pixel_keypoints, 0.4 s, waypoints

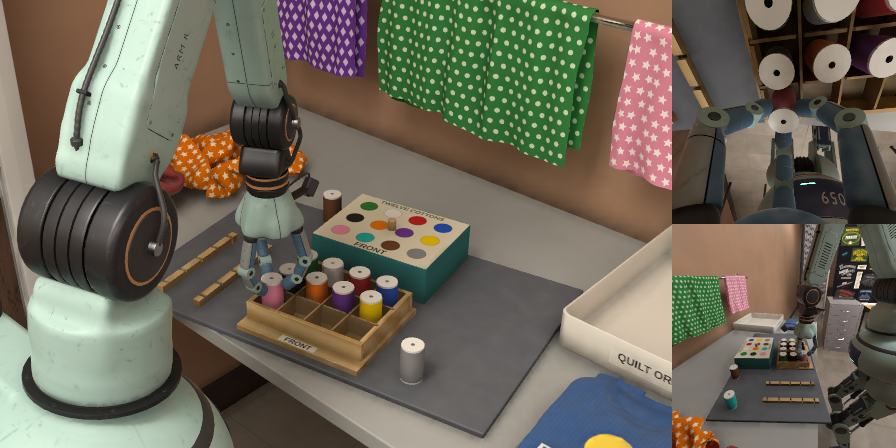R -92 80 1336, 1 86 51, 37 47 -80, 27, tips 0 -21 146, 18 10 146, -19 11 146. Base. Camera 1603, 0 -86 -50

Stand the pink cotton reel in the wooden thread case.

R432482504433581500440599508t500500499i499500500m501500500
